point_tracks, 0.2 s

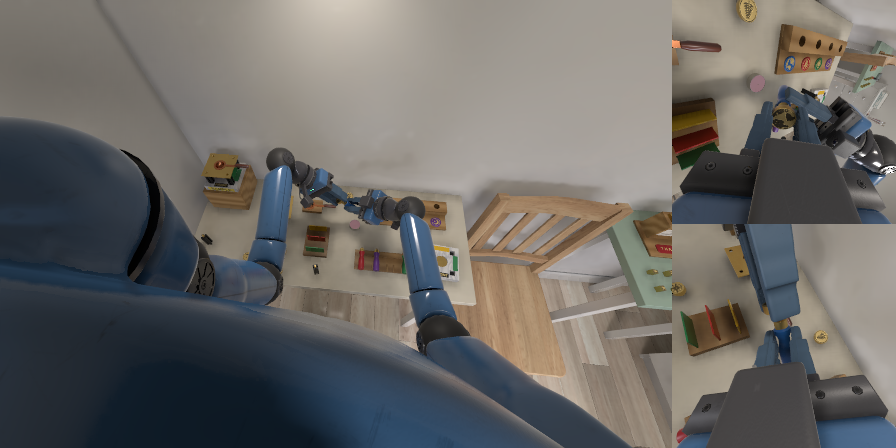R 48 -60 873, -66 -11 74, 36 -91 18, 18. L 10 -80 852, 70 38 60, 71 -27 -66, 29. Base. Camera 1644, 0 -47 -88
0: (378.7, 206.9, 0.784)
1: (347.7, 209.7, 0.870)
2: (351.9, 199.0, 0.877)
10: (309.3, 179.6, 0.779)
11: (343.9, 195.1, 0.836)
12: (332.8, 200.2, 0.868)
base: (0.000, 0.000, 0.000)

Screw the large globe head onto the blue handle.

0: (378.6, 206.6, 0.783)
1: (348.6, 206.9, 0.871)
2: (350.8, 201.2, 0.874)
10: (309.5, 179.5, 0.780)
11: (342.5, 198.9, 0.834)
12: (334.3, 197.0, 0.870)
